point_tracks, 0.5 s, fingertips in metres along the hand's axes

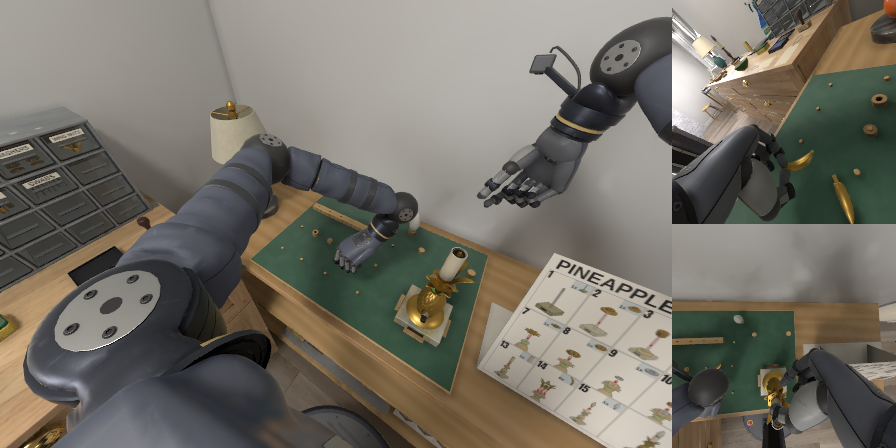R 277 -49 429, -68 61 41, 68 30 67, 16, tips 15 25 124, 15 68 125, 7 44 74, -10 41 66, -21 39 59. L 37 114 659, -6 71 71, 92 -23 30, 0, tips 18 -35 106, 20 -53 108, 7 -43 68, -10 -41 61, -22 -40 55. Base. Camera 612, 0 -70 -71
0: (558.3, 147.3, 0.380)
1: (485.1, 192.5, 0.417)
2: (489.9, 199.8, 0.441)
3 thumb: (0.015, 0.025, 0.124)
4 index: (0.015, 0.068, 0.125)
5 middle: (0.007, 0.044, 0.074)
6 ring: (-0.010, 0.041, 0.066)
7 little: (-0.021, 0.039, 0.059)
10: (353.1, 235.1, 0.574)
11: (351.5, 263.0, 0.662)
12: (345.0, 265.0, 0.656)
13 thumb: (0.018, -0.035, 0.106)
14 index: (0.020, -0.053, 0.108)
15 middle: (0.007, -0.043, 0.068)
16 ring: (-0.010, -0.041, 0.061)
17 little: (-0.022, -0.040, 0.055)
base: (0.000, 0.000, 0.000)

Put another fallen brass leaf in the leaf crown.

5 middle: (0.006, 0.044, 0.074)
6 ring: (-0.010, 0.041, 0.065)
10: (348.9, 233.3, 0.549)
11: (350.1, 261.6, 0.638)
12: (344.8, 265.8, 0.629)
13 thumb: (0.018, -0.037, 0.105)
14 index: (0.020, -0.051, 0.107)
15 middle: (0.007, -0.043, 0.069)
17 little: (-0.021, -0.040, 0.055)
